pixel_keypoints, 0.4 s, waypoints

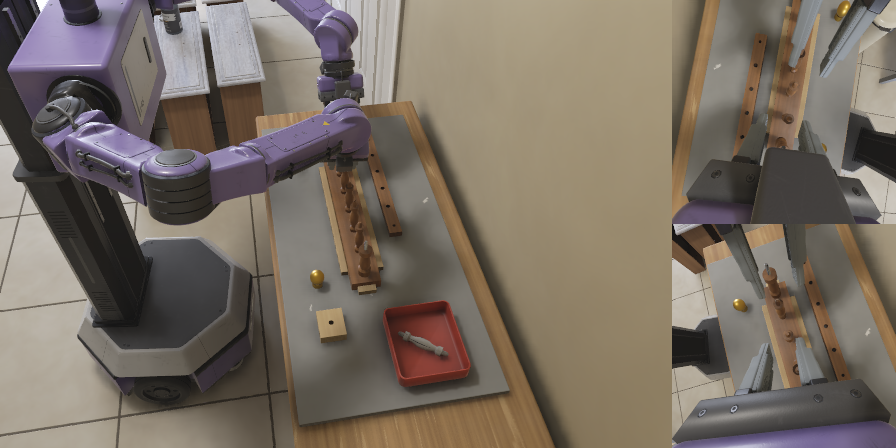R 13 -132 1229, -2 20 98, 100 -3 2, 34. L 17 -207 1298, 8 93 36, -99 13 -11, 46. Base. Camera 988, 0 -66 -75

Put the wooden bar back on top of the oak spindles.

R486433431475457438501458437 L533281517521364516552358517 B500500500
